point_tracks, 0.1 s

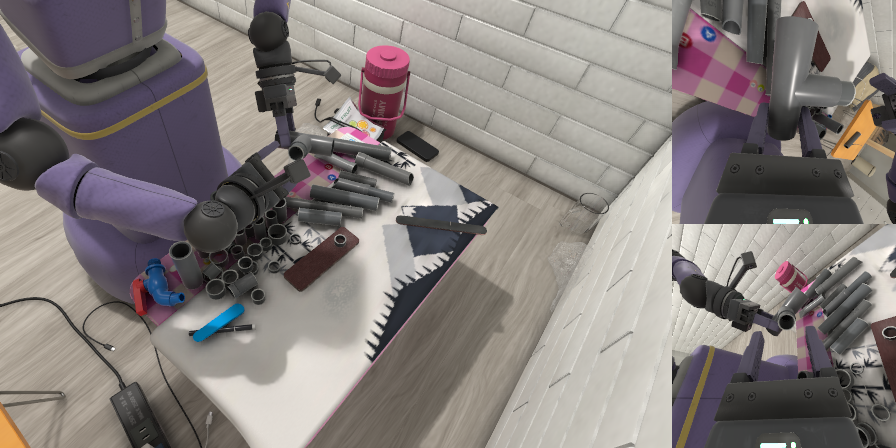R -81 -93 652, 41 -54 73, 61 76 23, 48. L -87 -156 766, 15 94 30, -13 32 -94, 33. Camera 928, 5 -61 -79
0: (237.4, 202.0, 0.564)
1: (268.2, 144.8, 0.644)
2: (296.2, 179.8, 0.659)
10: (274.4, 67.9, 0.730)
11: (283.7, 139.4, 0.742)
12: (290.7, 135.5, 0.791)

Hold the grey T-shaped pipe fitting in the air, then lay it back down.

0: (237.3, 202.2, 0.564)
1: (268.0, 144.9, 0.644)
2: (296.0, 179.9, 0.659)
10: (274.6, 66.5, 0.729)
11: (285.9, 136.8, 0.751)
12: (288.5, 135.9, 0.770)
